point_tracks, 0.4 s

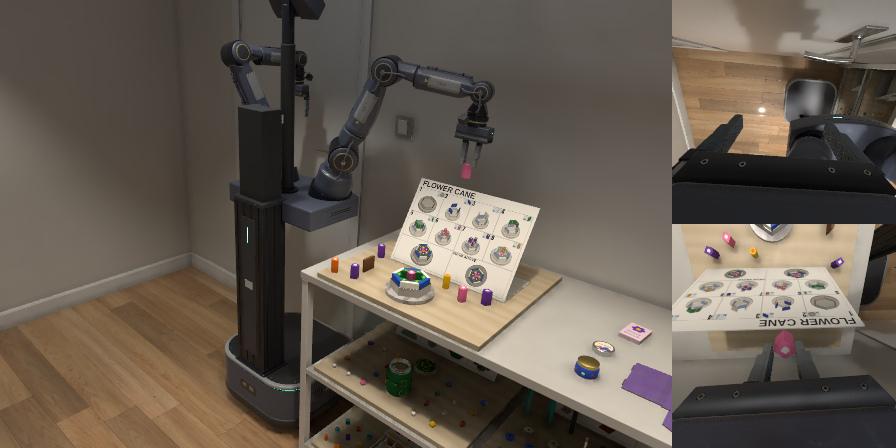R 430 -199 1687, -10 93 36, -78 -29 55, 29. L -175 -493 2293, -4 93 36, 74 27 -62, 110. Base. Camera 776, 4 -93 -36
0: (475.0, 124.5, 1.644)
1: (474.8, 163.2, 1.674)
2: (460.9, 159.8, 1.701)
10: (295.6, 82.9, 2.249)
11: (305.6, 113.1, 2.253)
12: (285.1, 108.9, 2.333)
base: (0.000, 0.000, 0.000)

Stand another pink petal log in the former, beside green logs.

0: (458.5, 139.7, 1.573)
1: (458.9, 179.8, 1.600)
2: (445.6, 176.7, 1.624)
10: (295.5, 82.9, 2.249)
11: (305.5, 113.1, 2.253)
12: (285.1, 108.9, 2.333)
